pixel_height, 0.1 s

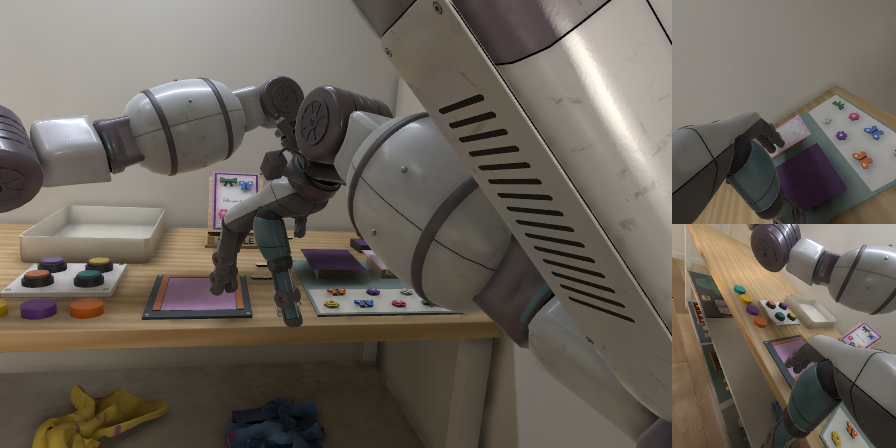R -89 228 624, 0 100 0, -74 0 68, 119, tips 21 -14 152, 30 130 154, 6 130 155. L 8 197 931, 0 100 0, -97 0 -24, 103, tips 21 4 153, 30 -120 154, 6 -120 154. Base. Camera 279, 1 20 98, 100 -7 0

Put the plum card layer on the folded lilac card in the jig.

R253295051500500500500t500500500i500500500m500500500 L335229080500502499501t500500500i500500500m500500500
